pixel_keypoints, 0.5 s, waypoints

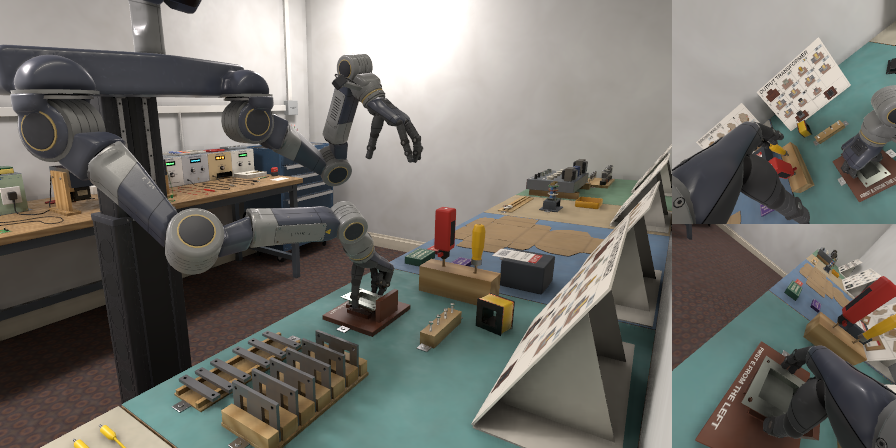R 73 172 1045, -5 96 27, 63 -18 76, 74, tips 15 3 124, 24 92 125, 6 92 125, -10 43 56, -22 42 51. L 129 -163 1058, 1 97 25, -79 -15 59, 96, tips 15 12 123, 21 -106 124, 4 -106 125, -13 -107 122, -28 -104 102. Base. Camera 479, -2 -97 -25

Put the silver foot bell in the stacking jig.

R531537500521617507539600495t502534497i499482500m500483498r500500500l501499501 L554320500532395500574399500 B500500500
